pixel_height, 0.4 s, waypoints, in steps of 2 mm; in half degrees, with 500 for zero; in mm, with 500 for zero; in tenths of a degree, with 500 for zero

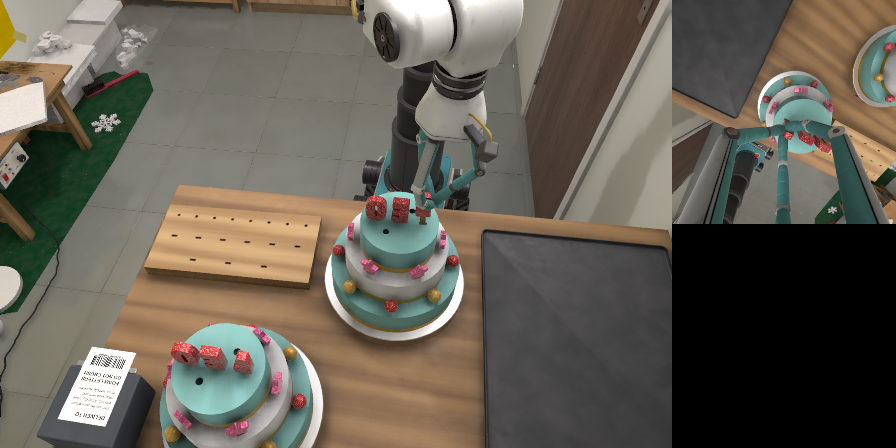R 118 569 478, -3 100 0, -98 -3 17, 3, tips 0 -3 198, 9 3 199, -10 4 199. Base. Camera 1638, -3 79 61, 100 4 0

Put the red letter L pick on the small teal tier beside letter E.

R432202529500500504497t500505498i492496497m508496497 B500500500
